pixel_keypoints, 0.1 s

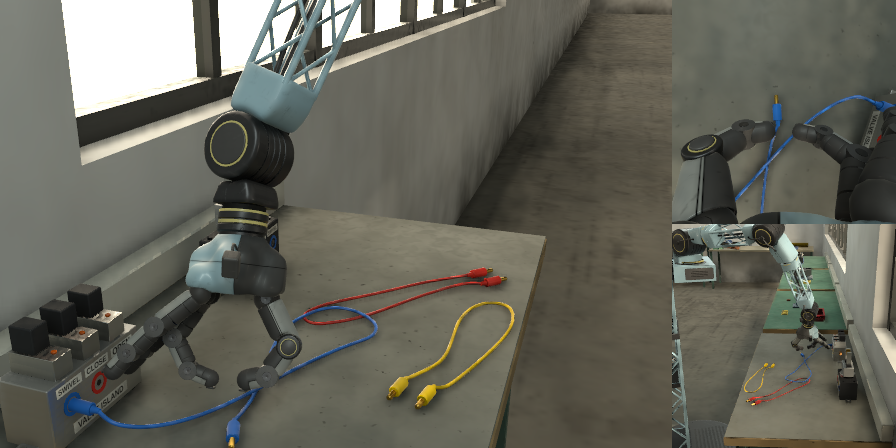R -126 187 836, -8 99 -11, -100 -8 1, 20, tips 0 -23 158, 30 124 157, 0 21 160, -30 125 157. Camera 514, 0 -94 -34

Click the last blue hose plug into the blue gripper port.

R405610510415766511378761510t500500500i500500501m500500500r500499500
